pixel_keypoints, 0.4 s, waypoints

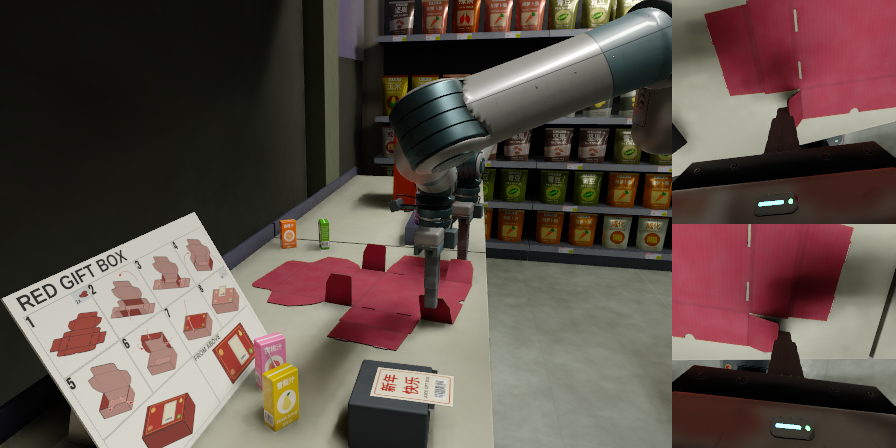R 340 97 1364, 1 96 27, 41 -25 88, 0. L 196 159 1046, 1 96 27, 40 -25 88, 0. Base. Camera 499, -1 -96 -27

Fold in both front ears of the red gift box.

R627485496623552496625548496 L601537551601608559599614561 B500500500
